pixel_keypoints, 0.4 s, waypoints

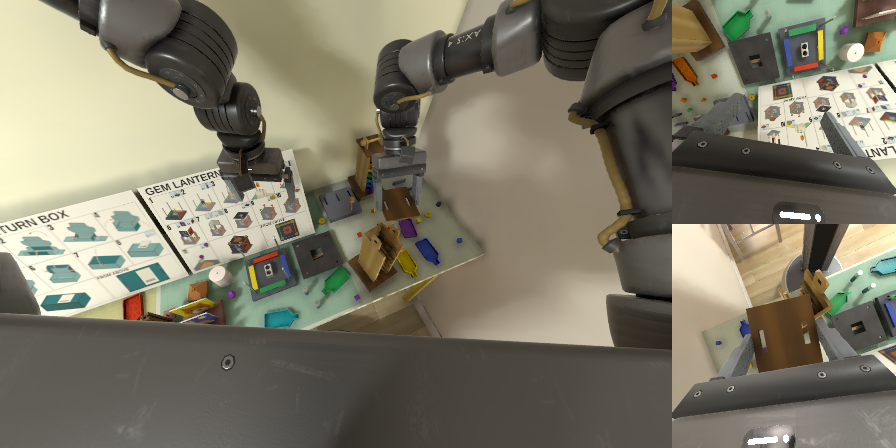R 151 -53 552, 10 88 47, -98 17 -11, 83. L -161 -64 515, 0 53 84, -100 -4 2, 110. Base. Camera 711, 0 -53 -85

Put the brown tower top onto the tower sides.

R541434425565491457535519424 L412395499402455499457459499 B500500500
